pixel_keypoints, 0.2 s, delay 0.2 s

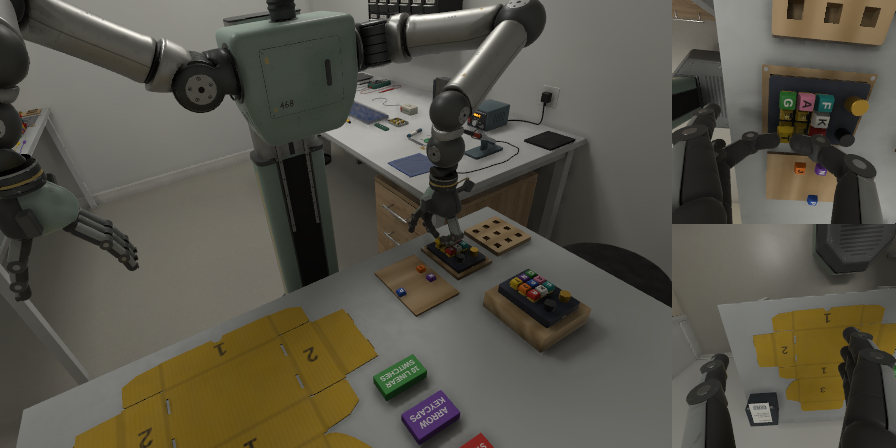R -393 72 570, 10 82 57, 88 -34 33, 126, tips 0 -75 145, 23 74 147, 0 74 147, -23 74 147. L 248 37 900, 10 82 56, 47 46 -76, 9, tips 0 15 129, 23 -78 145, 0 -12 131, -23 -78 145. Base. Camera 603, -10 -82 -56

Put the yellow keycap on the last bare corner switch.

R199470500188597500294543500 L604460503605527507599521499t500493496i500500500m500511494r500500500 B500500500
